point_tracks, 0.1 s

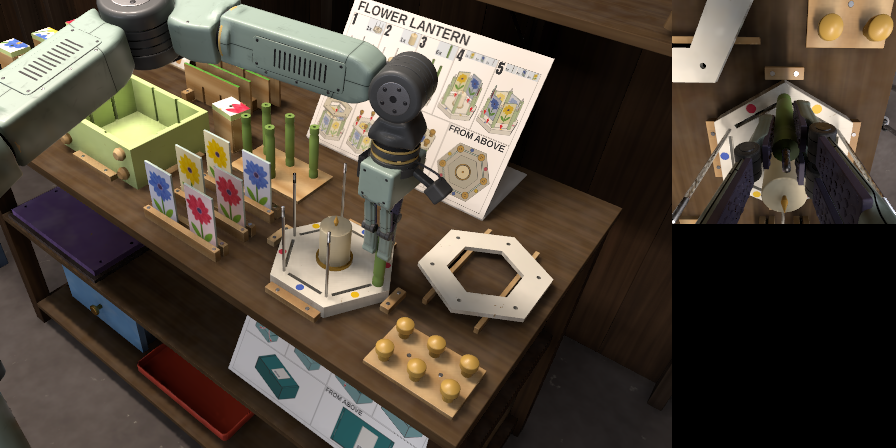R 69 24 895, -5 77 64, -61 48 -63, 15. Camera 701, 4 -77 -64
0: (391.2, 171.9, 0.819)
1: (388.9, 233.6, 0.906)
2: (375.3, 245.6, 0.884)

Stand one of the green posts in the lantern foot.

0: (391.1, 171.9, 0.819)
1: (392.8, 230.1, 0.913)
2: (371.1, 249.2, 0.878)
